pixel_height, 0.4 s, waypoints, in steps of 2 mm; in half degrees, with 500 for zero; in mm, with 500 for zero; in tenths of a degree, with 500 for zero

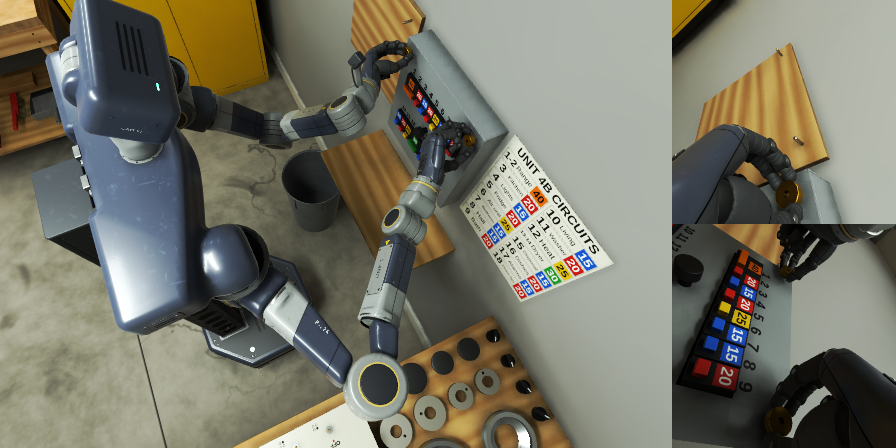R 296 656 471, 91 0 41, -39 -31 87, 19, tips 15 29 124, 24 63 125, 6 64 125, -10 40 64, -21 39 58. L 183 654 712, 91 0 42, 41 -21 -89, 19, tips 16 -33 123, 24 -66 124, 6 -67 124, -9 -40 61, -21 -39 55. Base. Camera 1989, 3 92 39, 100 -3 0

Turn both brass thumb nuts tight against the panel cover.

R466141666526500512485t502518494i499490497m500489496r500500496l501501497 L405054667551500523485t501485496i499509499m500510497r499499496l500499498 B500500500
